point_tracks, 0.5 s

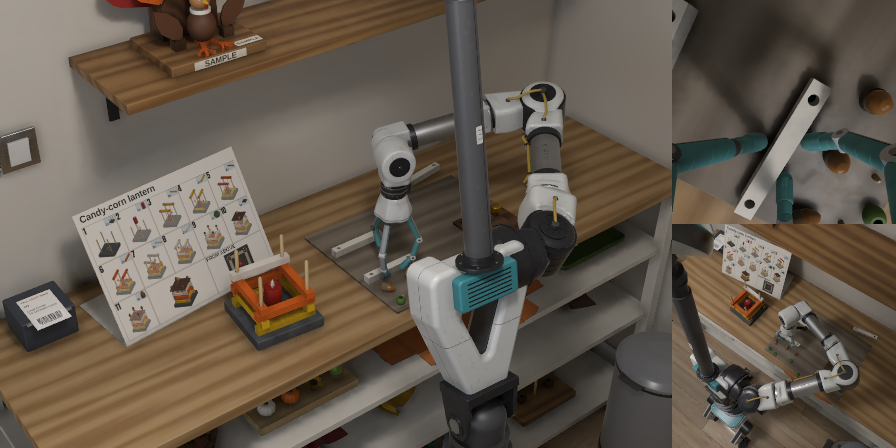R 128 99 2418, 0 82 57, 60 46 -66, 34, tips 0 -24 199, 20 12 199, -20 12 200. Base. Camera 1482, 0 -82 -57
0: (391.8, 222.9, 2.349)
1: (383.0, 259.8, 2.436)
2: (397.8, 271.1, 2.400)
3: (0.000, -0.024, 0.199)
4: (0.020, 0.012, 0.199)
5: (-0.020, 0.012, 0.200)
base: (0.000, 0.000, 0.000)

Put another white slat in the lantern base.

0: (391.8, 223.1, 2.350)
1: (387.5, 263.5, 2.424)
2: (393.0, 267.7, 2.411)
3: (0.000, 0.005, 0.189)
4: (-0.012, -0.007, 0.185)
5: (0.013, -0.008, 0.185)
